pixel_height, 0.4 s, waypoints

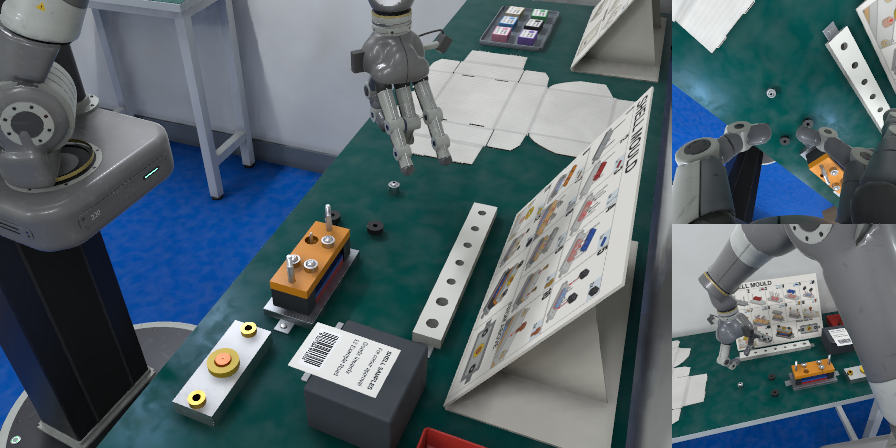R 68 533 920, 1 100 -4, 35 -4 -94, 30, tips 0 -28 158, 30 124 157, 0 25 161, -30 122 159. Camera 670, -3 61 79, 100 5 0

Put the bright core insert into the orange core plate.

R393161065501506499501t500500500i500500501m500500500r500504496
